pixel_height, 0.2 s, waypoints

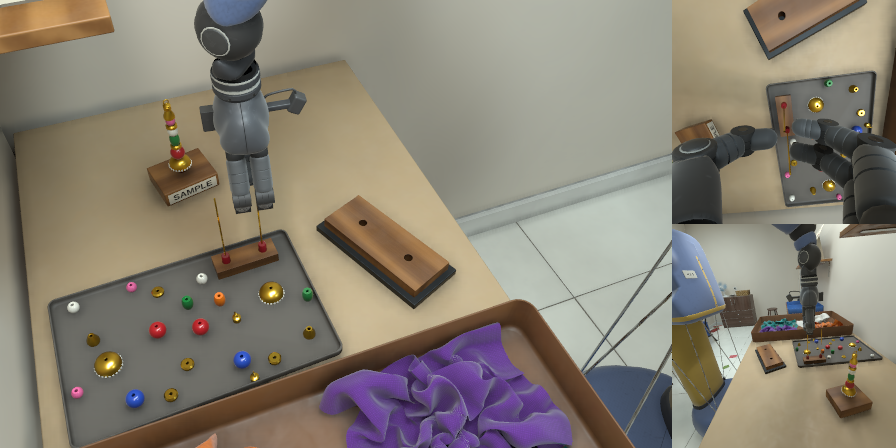R -118 662 651, 0 100 -1, 22 -1 -98, 15, tips 0 -19 159, 15 18 160, -15 18 160. Base. Camera 820, 1 75 66, 100 -1 0

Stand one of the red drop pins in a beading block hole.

R250203129500500500499t500500499i500500500m500500500
